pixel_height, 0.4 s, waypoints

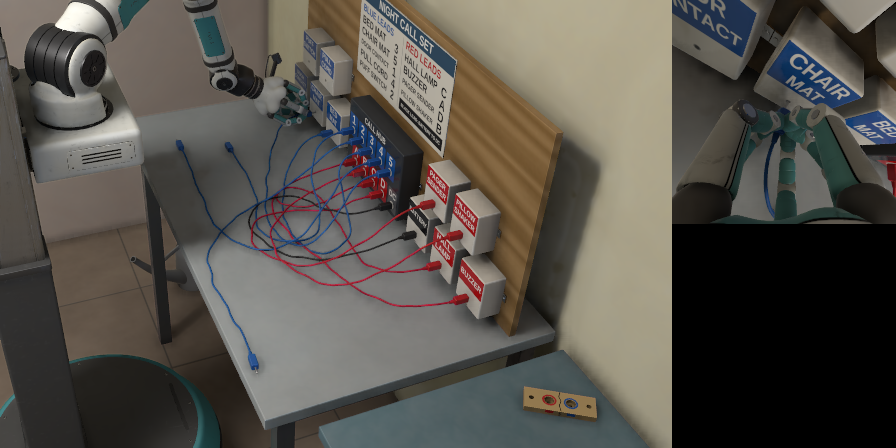R -33 1138 1992, 77 56 30, 18 26 -95, 5, tips 0 -9 141, 6 -2 140, 5 8 141, -4 13 143, -11 -10 143. Base. Camera 1201, 3 60 80, 100 -5 0

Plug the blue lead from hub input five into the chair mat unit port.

R303110062500500500510t500517486i475508477m483476475r514471473l530519472 B500500500
